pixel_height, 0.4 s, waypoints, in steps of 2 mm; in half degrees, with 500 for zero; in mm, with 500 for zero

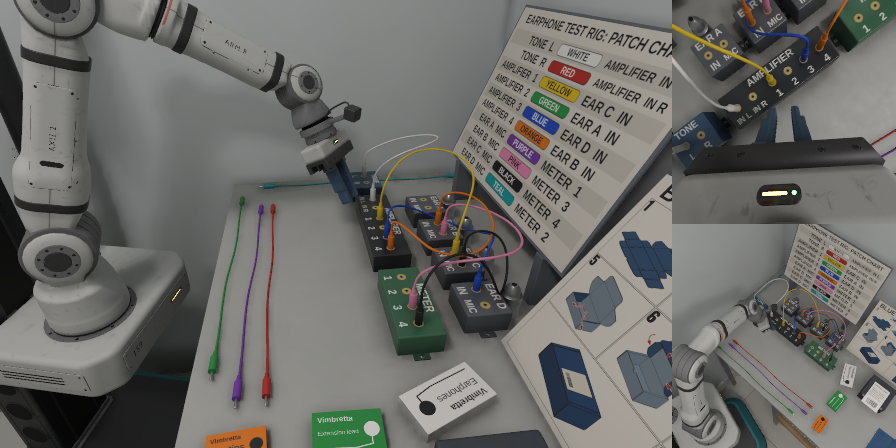R 19 393 741, 41 89 -20, -43 -1 -90, 20. Camera 1281, -1 53 85, 100 1 0

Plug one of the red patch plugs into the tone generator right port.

R322191448524531535500
